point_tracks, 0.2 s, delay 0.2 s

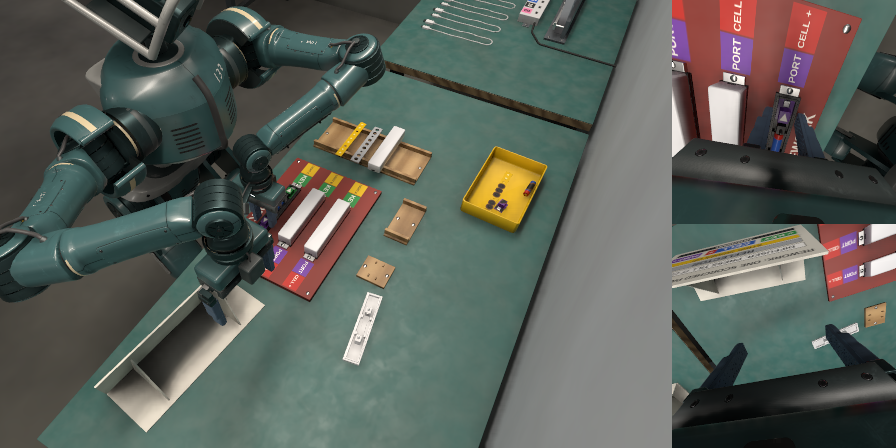R -149 107 787, 1 61 79, 56 -66 50, 110. L -166 -14 1129, 1 61 79, -87 -39 30, 32. Base. Camera 1682, -1 -61 -79
0: (230.2, 246.8, 0.691)
1: (216.3, 319.0, 0.754)
2: (268.9, 260.9, 0.819)
10: (257.0, 182.5, 1.034)
11: (254.8, 212.8, 1.137)
12: (273.2, 221.4, 1.121)
base: (0.000, 0.000, 0.000)

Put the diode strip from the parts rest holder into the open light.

0: (230.1, 246.8, 0.691)
1: (216.1, 319.0, 0.754)
2: (268.7, 260.9, 0.819)
10: (267.7, 162.5, 1.018)
11: (264.5, 195.1, 1.122)
12: (283.3, 203.5, 1.106)
